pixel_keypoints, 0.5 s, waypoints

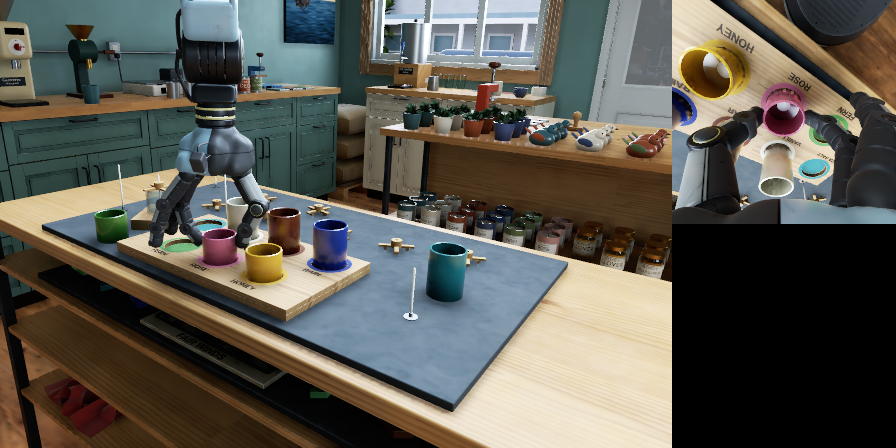R -190 16 835, -4 95 32, -99 -7 9, 49, tips 0 -37 176, 30 94 176, 0 35 178, -30 95 176. Camera 365, 3 -95 -32

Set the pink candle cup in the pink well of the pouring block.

R381406501406517501362512501t500499500i500500500m500501500r500500500
